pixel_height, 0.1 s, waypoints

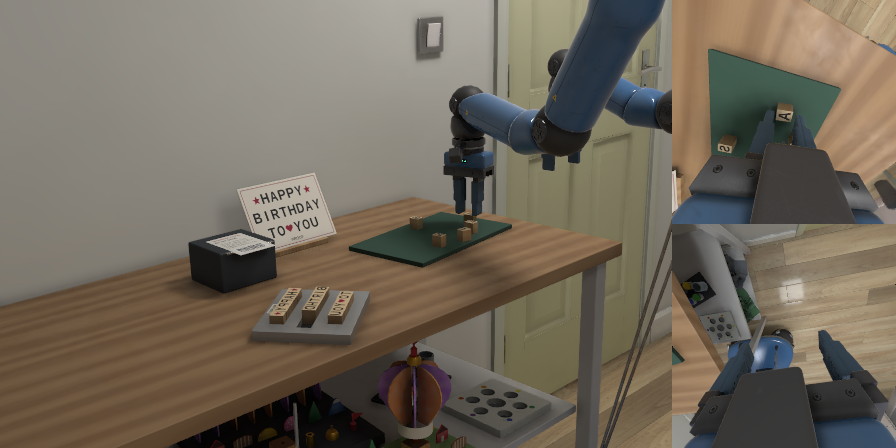R 516 408 1910, 0 100 0, 75 0 66, 94. L 265 457 1704, 0 100 0, 80 0 -60, 29. Base. Camera 505, -1 27 96, 100 4 0

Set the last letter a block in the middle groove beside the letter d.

R561160098 L468213036501498500500 B500500500
